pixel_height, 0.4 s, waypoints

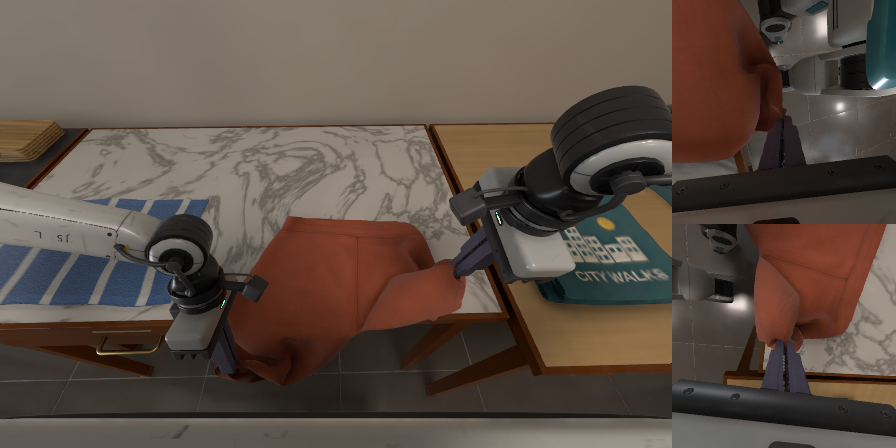R 204 370 203, 0 99 14, -2 -14 99, 4. L -189 510 87, 0 94 -35, 2 -35 -94, 3. Base. Head 0 52. Camera 683, 0 79 62, 100 0 0

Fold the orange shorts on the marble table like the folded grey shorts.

R461265313500500500498 L228362175500500499517 B500500500 E500499
